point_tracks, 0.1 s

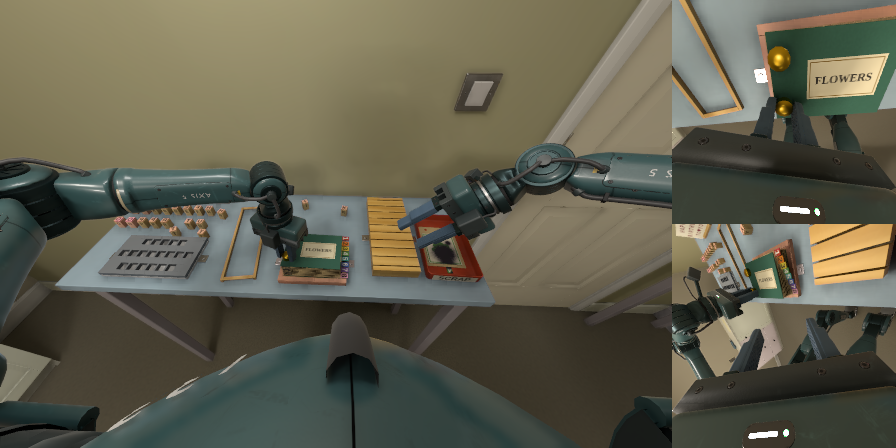R 153 17 437, -72 46 53, 69 54 48, 60. L -121 74 548, -1 70 71, 93 27 -26, 23. Base. Head 3 46. Camera 1370, 0 -70 -72
0: (478.1, 200.4, 0.373)
1: (402.0, 220.8, 0.417)
2: (423.7, 242.1, 0.456)
10: (276.5, 217.9, 0.462)
11: (293.1, 255.8, 0.542)
12: (277.8, 250.4, 0.553)
base: (0.000, 0.000, 0.000)
head: (0.050, 0.801)

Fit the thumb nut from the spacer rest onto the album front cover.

0: (478.1, 200.4, 0.374)
1: (402.0, 220.8, 0.418)
2: (423.7, 242.1, 0.456)
10: (276.5, 217.5, 0.463)
11: (289.6, 258.2, 0.537)
12: (281.4, 248.1, 0.558)
head: (0.048, 0.800)
